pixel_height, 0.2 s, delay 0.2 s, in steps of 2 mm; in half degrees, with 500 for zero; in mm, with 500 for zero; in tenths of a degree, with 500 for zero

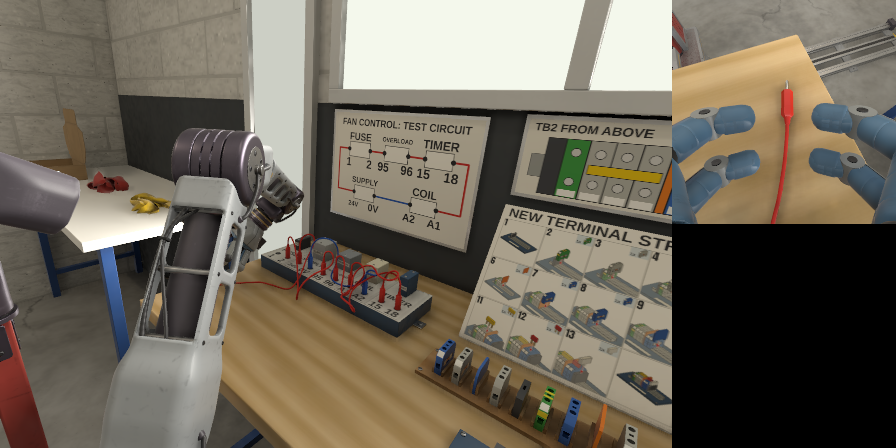R -283 386 765, -65 68 -36, -49 -1 87, 36, tips 18 -26 131, 18 26 131, -18 26 131, -18 -26 130. Base. Camera 1246, 2 32 95, 100 -5 0

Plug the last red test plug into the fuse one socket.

R198281414500501500487t500506500i500492500m500492500r500508500 B500500500
